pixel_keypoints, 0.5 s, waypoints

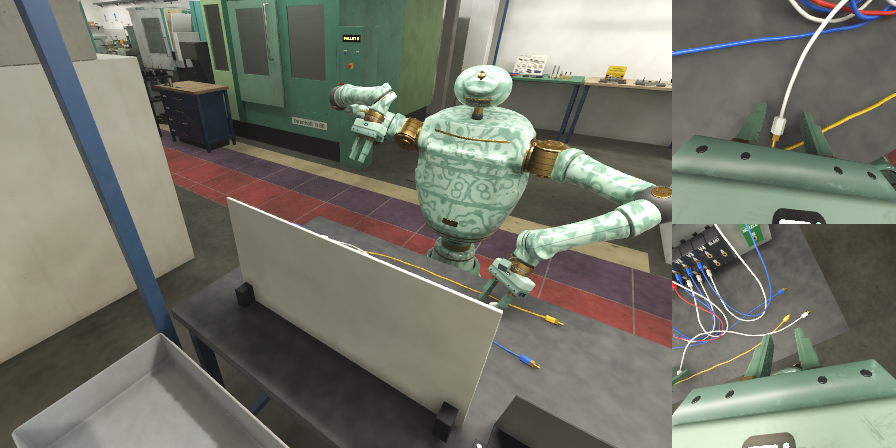R 71 -224 1102, -39 91 14, -66 -38 65, 31. L 440 227 938, -42 83 36, -28 -50 82, 48. Base. Camera 701, -1 -86 -52

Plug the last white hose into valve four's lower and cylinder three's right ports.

R534349500 L678557489644595491663621483 B500500500
